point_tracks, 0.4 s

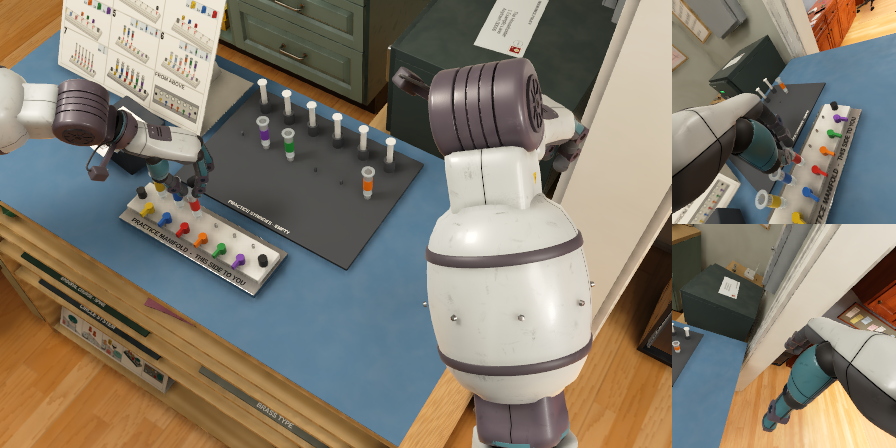R 210 -49 879, 2 57 82, 76 -54 36, 119, tips 21 -14 152, 30 130 154, 6 130 155. L -270 -68 1351, 6 56 83, -95 29 -12, 1, tips 21 -47 153, 33 -70 155, 9 -67 152. Base. Camera 1189, -2 -57 -82
0: (532.2, 111.7, 0.780)
1: (471.3, 213.3, 0.854)
2: (550.6, 152.2, 0.904)
3: (0.021, -0.014, 0.152)
4: (0.030, 0.130, 0.154)
5: (0.006, 0.130, 0.155)
10: (170.8, 143.3, 1.251)
11: (181.3, 187.3, 1.349)
12: (192.7, 184.0, 1.352)
13: (0.021, -0.047, 0.153)
14: (0.033, -0.070, 0.155)
15: (0.009, -0.067, 0.152)
base: (0.000, 0.000, 0.000)

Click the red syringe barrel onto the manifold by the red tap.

0: (533.0, 110.1, 0.783)
1: (472.1, 211.6, 0.856)
2: (551.2, 150.9, 0.906)
10: (172.9, 150.2, 1.270)
11: (181.4, 194.0, 1.367)
12: (195.0, 190.1, 1.370)
13: (0.022, -0.046, 0.153)
14: (0.034, -0.070, 0.154)
15: (0.010, -0.074, 0.156)
